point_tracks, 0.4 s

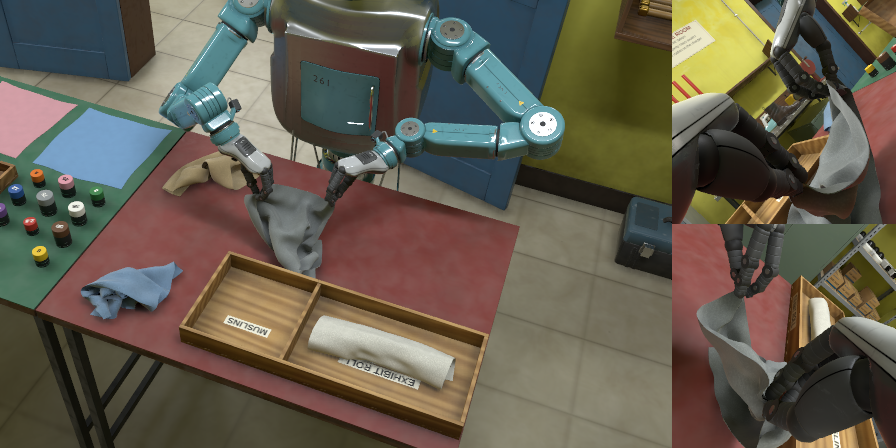R -170 -71 1646, 1 74 67, 82 38 -43, 0, tips 16 42 123, 21 56 124, 4 57 124. L -10 -57 1672, -51 79 34, 65 10 76, 0, tips 13 -44 125, 22 -48 125, 4 -49 126. Base. Camera 2025, 6 -71 -70
0: (252.0, 145.7, 1.565)
1: (253.3, 188.6, 1.650)
2: (260.3, 191.9, 1.641)
3: (0.016, 0.042, 0.123)
4: (0.021, 0.056, 0.124)
5: (0.004, 0.057, 0.124)
10: (359.1, 152.7, 1.631)
11: (333.6, 197.8, 1.679)
12: (327.7, 196.7, 1.664)
13: (0.013, -0.044, 0.125)
14: (0.022, -0.048, 0.125)
15: (0.004, -0.049, 0.126)
base: (0.000, 0.000, 0.000)

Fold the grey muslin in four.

0: (257.5, 132.9, 1.548)
1: (258.4, 176.9, 1.633)
2: (265.5, 180.3, 1.624)
3: (0.017, 0.050, 0.119)
4: (0.020, 0.048, 0.122)
5: (0.004, 0.054, 0.123)
10: (369.7, 145.2, 1.594)
11: (343.8, 190.6, 1.648)
12: (337.3, 189.2, 1.633)
13: (0.017, -0.061, 0.119)
14: (0.020, -0.038, 0.120)
15: (0.005, -0.043, 0.123)
